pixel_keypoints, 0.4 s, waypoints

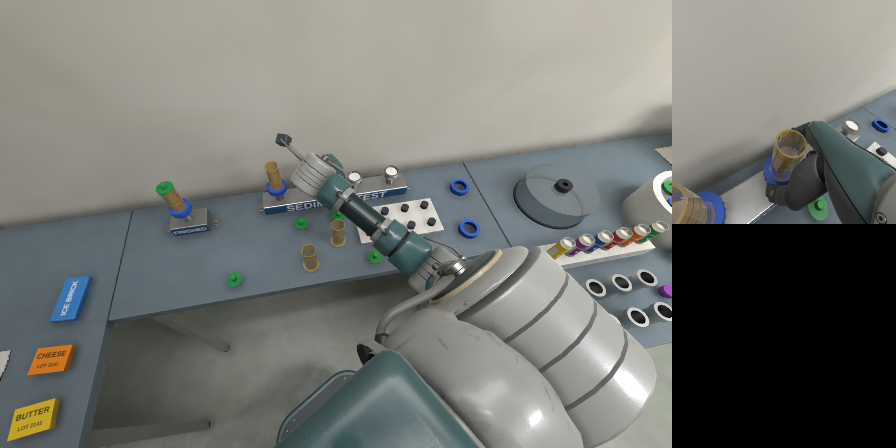R -54 -127 808, -34 25 91, 65 -64 42, 46, tips 16 13 124, 24 73 125, 6 75 125, -10 40 62, -21 39 56. Base. Head -38 58. Camera 710, 0 -53 -85

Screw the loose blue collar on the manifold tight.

R477409485471431516490430483t500519497i498491498m500490498r500501495l500501497 B500500500
